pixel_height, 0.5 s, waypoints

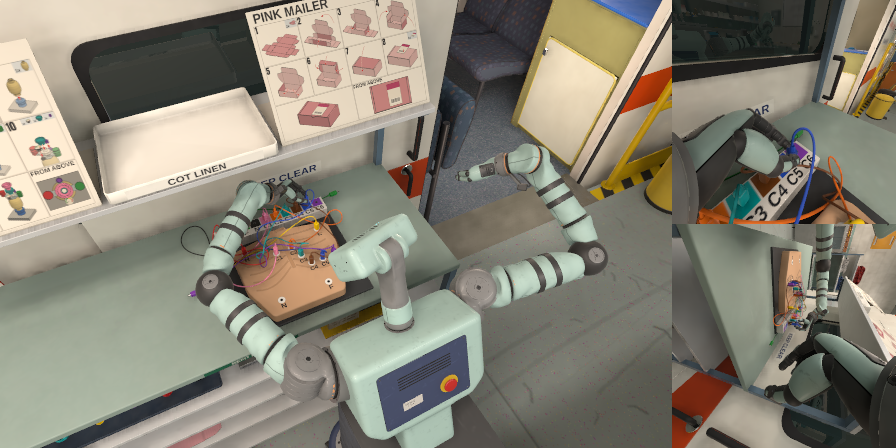R 369 917 962, -28 67 68, -93 -2 -36, 16, tips 12 19 105, 12 59 105, 5 36 62. L -114 995 948, 74 68 -3, 0 -3 -100, 2, tips 14 -29 104, 14 -49 105, 6 -37 52. Base. Camera 1096, -1 76 65, 100 2 0

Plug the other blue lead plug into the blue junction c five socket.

R463174180500500500501t500500500i500500500m500500500 L303194098500500500498t501488497i502511496m500500500 B500500500
